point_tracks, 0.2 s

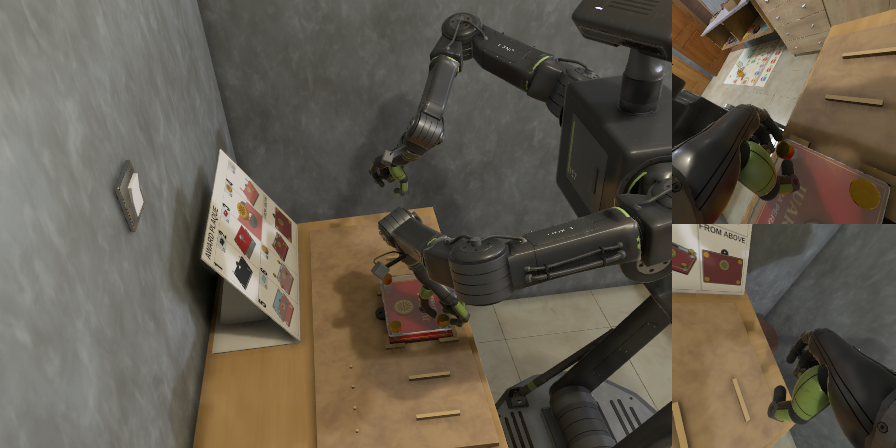R 133 -81 1533, 11 79 60, -68 -38 63, 21, tips 17 22 106, 17 72 108, 7 43 74, -10 41 65, -21 39 60. L 221 199 1281, 12 80 59, -81 -27 53, 16, tips 17 -25 106, 17 -69 108, 6 -43 74, -10 -40 66, -21 -39 59. Base. Camera 992, -11 -80 -59
0: (386.1, 148.0, 1.461)
1: (395.1, 193.1, 1.520)
2: (383.0, 187.4, 1.546)
3: (0.017, 0.022, 0.106)
4: (0.017, 0.072, 0.108)
5: (0.007, 0.043, 0.074)
6: (-0.010, 0.041, 0.065)
7: (-0.021, 0.039, 0.060)
10: (441.6, 276.3, 1.210)
11: (434.7, 316.9, 1.291)
12: (450.5, 323.1, 1.272)
13: (0.017, -0.025, 0.106)
14: (0.017, -0.069, 0.108)
15: (0.006, -0.043, 0.074)
16: (-0.010, -0.040, 0.066)
17: (-0.021, -0.039, 0.059)
base: (0.000, 0.000, 0.000)

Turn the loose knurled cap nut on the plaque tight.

0: (386.3, 147.8, 1.461)
1: (395.3, 192.9, 1.520)
2: (383.2, 187.2, 1.546)
4: (0.016, 0.072, 0.108)
5: (0.007, 0.044, 0.073)
6: (-0.010, 0.041, 0.066)
10: (441.3, 276.5, 1.210)
11: (433.5, 320.0, 1.284)
12: (451.4, 320.1, 1.278)
13: (0.018, -0.025, 0.106)
14: (0.017, -0.068, 0.108)
15: (0.006, -0.043, 0.075)
